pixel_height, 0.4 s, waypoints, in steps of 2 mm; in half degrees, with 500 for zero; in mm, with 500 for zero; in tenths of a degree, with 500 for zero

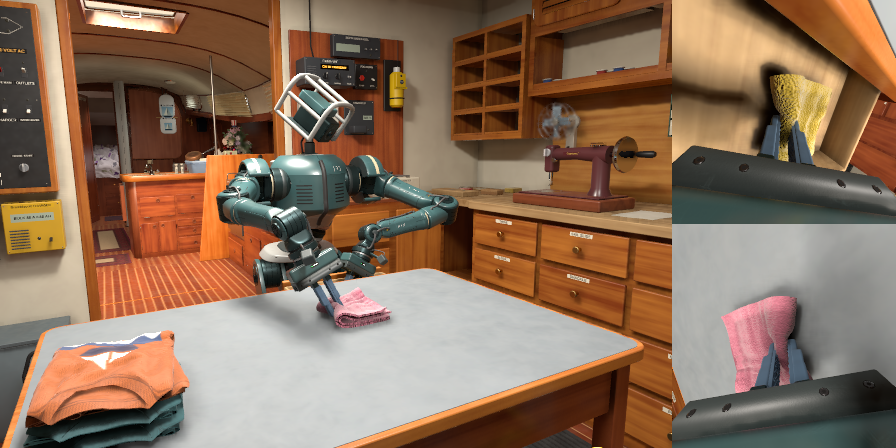R -8 342 965, 46 88 -10, -83 39 -40, 12. L 22 441 1348, -38 83 -40, -74 -53 -42, 12. Base. Camera 1165, 0 16 99, 100 2 0

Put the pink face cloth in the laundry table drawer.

R334308411500500501494 L340298359504500493495 B499500500
